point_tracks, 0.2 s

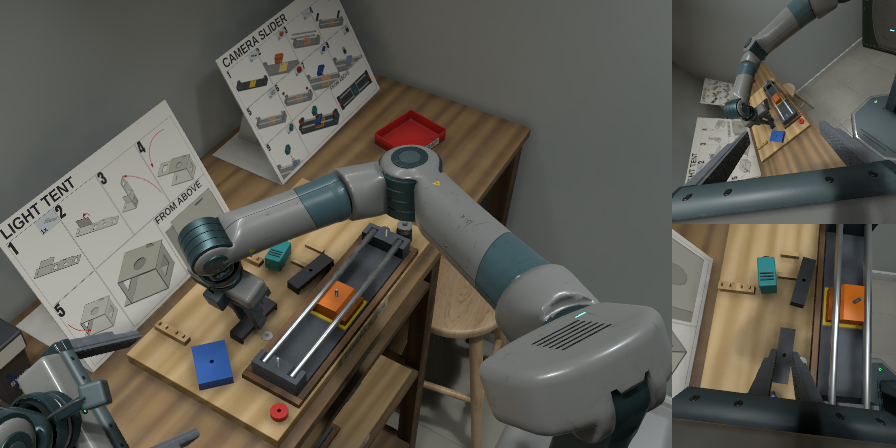R -150 163 1455, 17 50 85, 83 40 -40, 27. L -215 197 986, 41 -2 91, 55 80 -23, 128. Base. Camera 1983, 0 -72 -70
0: (231.2, 285.7, 1.353)
1: (239.8, 309.6, 1.464)
2: (260.6, 321.3, 1.445)
10: (87.0, 410.3, 0.876)
11: (187.1, 441.0, 0.969)
12: (125.0, 336.1, 1.003)
base: (0.000, 0.000, 0.000)

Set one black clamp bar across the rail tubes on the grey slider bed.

0: (232.8, 276.9, 1.329)
1: (240.8, 303.0, 1.439)
2: (258.9, 310.5, 1.427)
10: (87.2, 410.2, 0.876)
11: (187.2, 440.9, 0.969)
12: (125.1, 336.0, 1.003)
